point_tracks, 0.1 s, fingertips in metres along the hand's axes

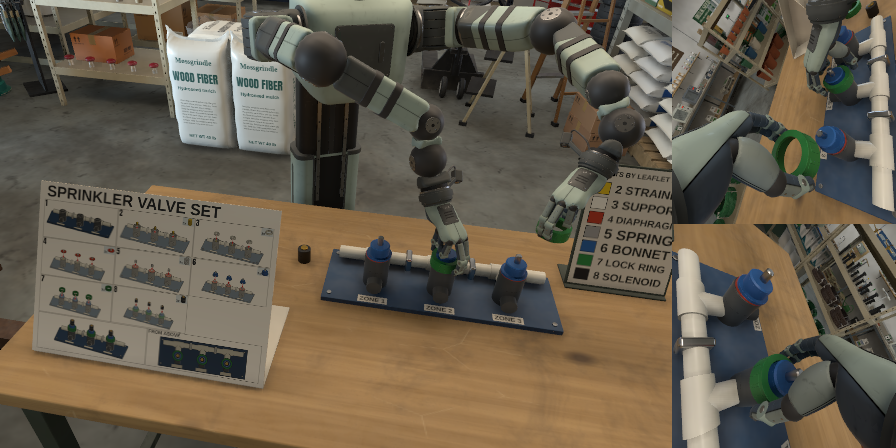R 220 68 967, -6 81 58, 45 55 -71, 65, tips 13 1 105, 20 79 106, 5 78 106, -8 35 49. L 405 5 893, -5 82 58, 76 -35 55, 54, tips 13 -6 105, 20 -73 105, 5 -72 105, -8 -35 51. Base. Camera 707, 4 -81 -58
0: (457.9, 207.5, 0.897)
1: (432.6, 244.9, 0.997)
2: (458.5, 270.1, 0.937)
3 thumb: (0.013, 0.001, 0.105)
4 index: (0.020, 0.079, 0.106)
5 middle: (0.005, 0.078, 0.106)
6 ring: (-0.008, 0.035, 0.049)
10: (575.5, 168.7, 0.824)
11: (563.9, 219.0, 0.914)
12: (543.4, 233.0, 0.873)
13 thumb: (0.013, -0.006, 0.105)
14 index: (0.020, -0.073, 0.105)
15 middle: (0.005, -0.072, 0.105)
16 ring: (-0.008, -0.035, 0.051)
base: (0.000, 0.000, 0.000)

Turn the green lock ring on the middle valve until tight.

0: (456.5, 208.0, 0.897)
1: (424.8, 248.7, 0.987)
2: (465.0, 266.8, 0.947)
3 thumb: (0.013, -0.001, 0.104)
5 middle: (0.006, 0.079, 0.106)
6 ring: (-0.008, 0.034, 0.054)
10: (575.2, 168.8, 0.824)
11: (561.7, 220.4, 0.910)
12: (545.3, 231.7, 0.877)
13 thumb: (0.012, -0.012, 0.105)
14 index: (0.020, -0.071, 0.105)
15 middle: (0.006, -0.067, 0.105)
